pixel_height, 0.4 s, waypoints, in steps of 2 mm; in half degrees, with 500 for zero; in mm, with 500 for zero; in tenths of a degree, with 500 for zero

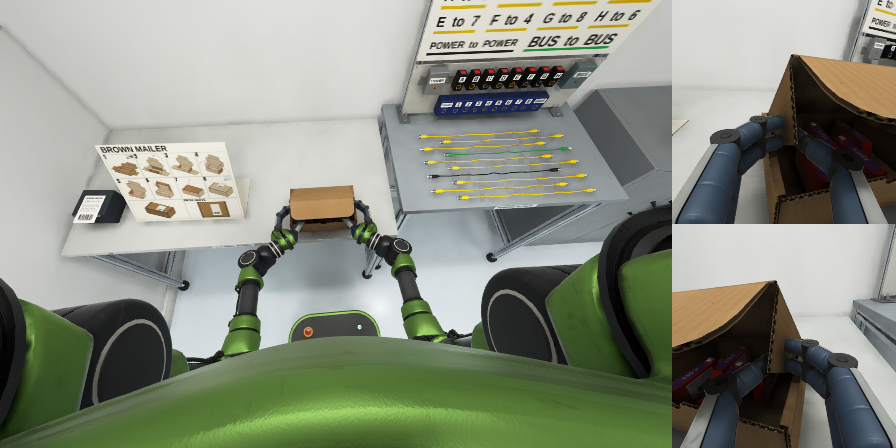R 58 799 448, -34 6 94, 94 0 34, 0, tips 0 -9 144, 12 8 146, -12 6 145. L -155 800 429, 18 7 98, 98 0 -18, 0, tips 0 9 144, 12 -7 145, -12 -7 144. Base. Camera 1678, 0 91 42, 100 0 0

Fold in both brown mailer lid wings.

R351206437499499499500t500513493i500482492m500493497 L293210437500501501500t500490495i500513495m500503499 B500500500
